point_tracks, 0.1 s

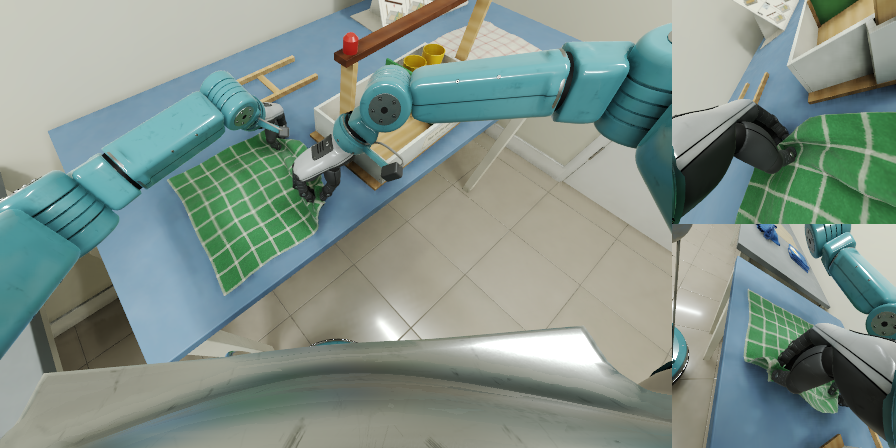R -33 -55 516, 0 47 88, -100 7 -4, 0, tips 17 41 123, 21 55 124, 4 56 124. L -142 -199 653, 0 47 88, -16 87 -46, 7, tips 17 -39 121, 21 -59 123, 4 -64 123. Base. Camera 494, 0 -47 -88
0: (313.4, 150.9, 0.410)
1: (323.1, 194.4, 0.516)
2: (312.9, 195.1, 0.515)
3: (0.017, 0.041, 0.123)
4: (0.021, 0.055, 0.124)
5: (0.004, 0.056, 0.124)
10: (266.1, 99.9, 0.547)
11: (275.9, 146.6, 0.647)
12: (278.9, 138.5, 0.659)
13: (0.017, -0.039, 0.121)
14: (0.021, -0.059, 0.123)
15: (0.004, -0.064, 0.123)
base: (0.000, 0.000, 0.000)

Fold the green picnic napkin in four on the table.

0: (313.3, 150.9, 0.410)
1: (323.0, 194.4, 0.516)
2: (312.8, 195.1, 0.516)
3: (0.017, 0.051, 0.119)
4: (0.021, 0.047, 0.121)
5: (0.004, 0.054, 0.123)
10: (265.7, 102.6, 0.550)
11: (275.7, 147.9, 0.651)
12: (277.9, 142.0, 0.660)
13: (0.017, -0.043, 0.120)
14: (0.021, -0.055, 0.122)
15: (0.004, -0.061, 0.123)
